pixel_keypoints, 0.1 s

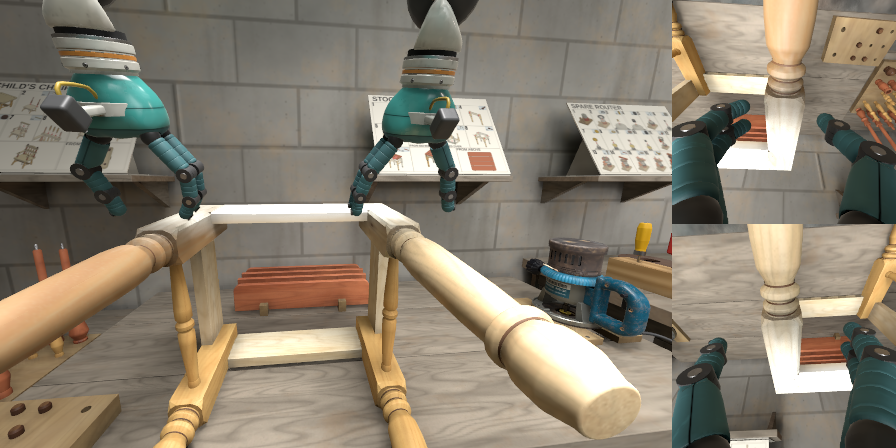R 98 -32 363, -5 87 49, -99 1 -11, 126, tips 0 -72 147, 12 71 148, -12 71 147. L -240 -25 324, -4 87 48, -99 2 -11, 71, tips 0 44 145, 12 -44 147, -12 -44 146. Base. Head -5 10. Camera 1085, 0 -98 -17

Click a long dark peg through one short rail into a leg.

R583333500611466499519466501t500497499i500504499m500502500 L282319500278470500356469501t500500500i500499500m500500500 B500500500 E501500
